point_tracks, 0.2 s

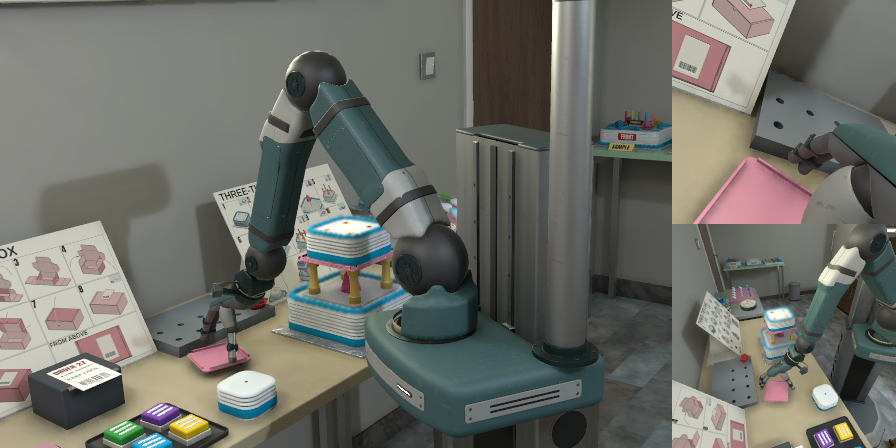R -231 244 1570, -16 98 13, -51 -19 84, 96, tips 15 -22 118, 21 113 120, 4 113 122. Base. Camera 1413, -5 -97 -25
0: (226.3, 287.8, 1.554)
1: (229.3, 356.5, 1.521)
2: (206.8, 337.5, 1.619)
3: (0.015, -0.022, 0.118)
4: (0.021, 0.113, 0.120)
5: (0.004, 0.113, 0.122)
base: (0.000, 0.000, 0.000)

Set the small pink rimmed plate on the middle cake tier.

0: (226.7, 292.6, 1.557)
1: (229.6, 361.3, 1.524)
2: (207.3, 341.9, 1.621)
3: (0.015, -0.017, 0.120)
4: (0.021, 0.102, 0.125)
5: (0.004, 0.103, 0.126)
